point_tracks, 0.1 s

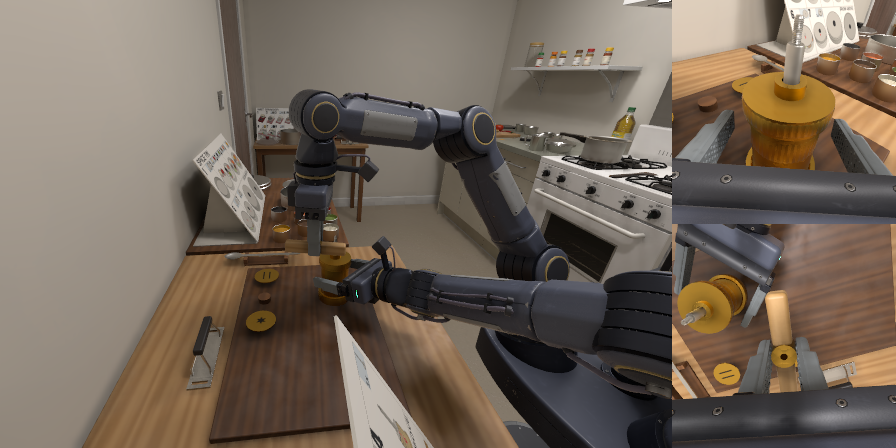R -37 37 570, -3 90 43, -10 42 -90, 22. L -3 109 715, -74 -7 66, 65 -31 69, 94. Base. Camera 1323, 2 -90 -43
0: (314.8, 179.6, 0.519)
1: (316.5, 238.2, 0.589)
2: (312.7, 249.5, 0.551)
10: (378.1, 281.2, 0.635)
11: (349.4, 261.1, 0.754)
12: (316.4, 282.5, 0.675)
base: (0.000, 0.000, 0.000)

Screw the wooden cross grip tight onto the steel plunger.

0: (326.3, 162.7, 0.558)
1: (328.7, 220.1, 0.626)
2: (322.9, 228.1, 0.593)
10: (380.2, 272.4, 0.624)
11: (350.1, 246.0, 0.737)
12: (316.3, 266.0, 0.658)
